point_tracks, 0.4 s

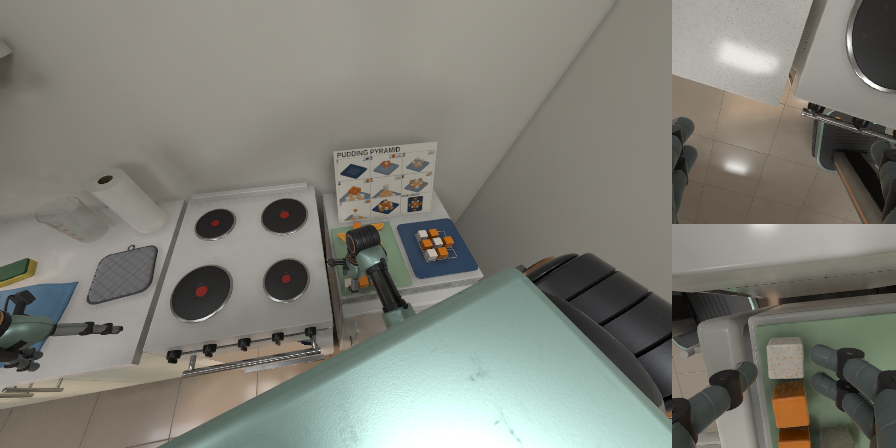R 46 188 759, -10 62 78, -11 -78 62, 39, tips 0 -28 146, 12 27 146, -12 28 146. L -567 261 485, 0 59 81, 91 -33 24, 126, tips 0 75 145, 12 -74 147, -12 -74 147. Base. Head -24 54. Camera 791, 0 -59 -81
0: (354.5, 261.1, 0.666)
1: (350.0, 286.8, 0.741)
2: (347.5, 270.6, 0.777)
3: (0.000, -0.028, 0.146)
4: (0.012, 0.027, 0.146)
5: (-0.012, 0.028, 0.146)
10: (7.9, 332.9, 0.388)
11: (112.1, 328.8, 0.503)
12: (31.4, 359.8, 0.468)
13: (0.000, 0.075, 0.145)
14: (0.012, -0.074, 0.147)
15: (-0.012, -0.074, 0.147)
base: (0.000, 0.000, 0.000)
head: (-0.419, 0.937)

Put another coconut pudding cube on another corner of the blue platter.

0: (354.2, 265.1, 0.687)
1: (349.9, 289.7, 0.762)
2: (347.4, 273.9, 0.798)
3: (0.000, -0.029, 0.146)
10: (7.9, 333.0, 0.388)
11: (112.1, 328.9, 0.503)
12: (31.3, 359.8, 0.467)
